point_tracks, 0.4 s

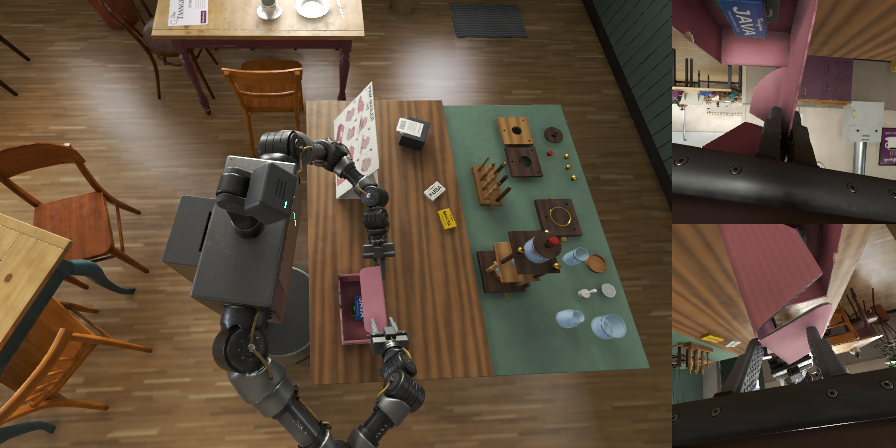R 150 321 1202, -11 -39 91, -99 4 -10, 50. L 159 190 1311, 9 100 4, 99 -8 -11, 8. Base. Camera 2249, 4 -38 -92
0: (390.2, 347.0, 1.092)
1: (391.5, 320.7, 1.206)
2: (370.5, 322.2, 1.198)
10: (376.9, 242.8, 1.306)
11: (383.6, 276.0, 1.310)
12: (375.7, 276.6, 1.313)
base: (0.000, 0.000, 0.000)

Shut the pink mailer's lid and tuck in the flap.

0: (376.8, 348.7, 1.117)
1: (380.2, 322.6, 1.230)
2: (358.1, 324.2, 1.223)
10: (363.6, 245.2, 1.317)
11: (373.1, 277.5, 1.317)
12: (367.7, 278.3, 1.324)
